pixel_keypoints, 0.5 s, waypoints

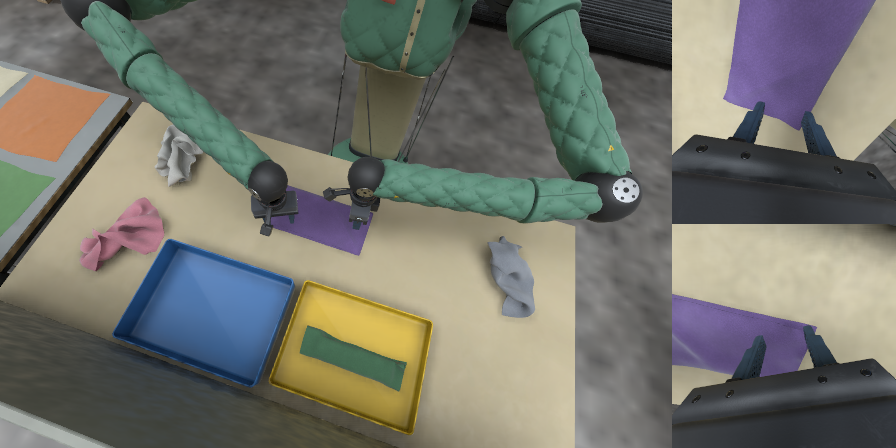R -157 -11 860, -4 39 92, -99 11 -9, 54. L 63 -22 871, -3 40 92, 19 -90 39, 53. Base. Camera 847, 4 -39 -92

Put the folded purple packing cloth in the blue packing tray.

R442466496463496494433497498 L524444511517457511522494508 B500500500
